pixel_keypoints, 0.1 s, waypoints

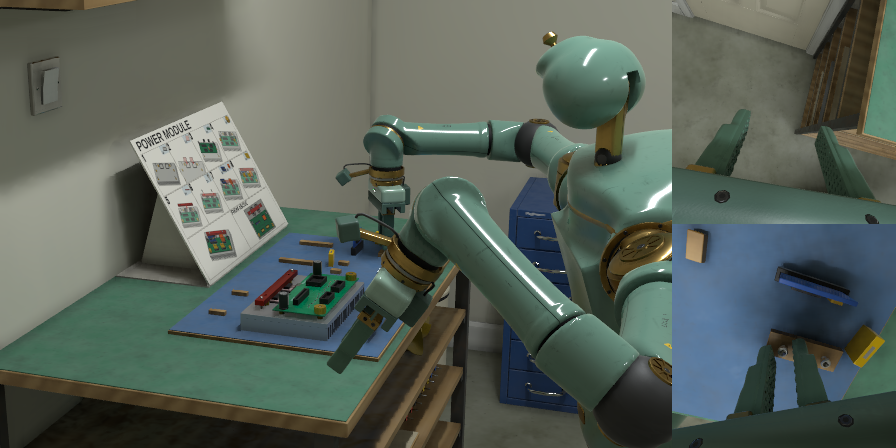R 99 35 2218, 0 96 28, -21 -27 94, 17. L 12 148 1319, -54 76 36, 25 -27 93, 60. Camera 702, 1 -96 -29

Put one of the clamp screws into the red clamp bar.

R550438500550527504547523496 L566573499517667500501706500
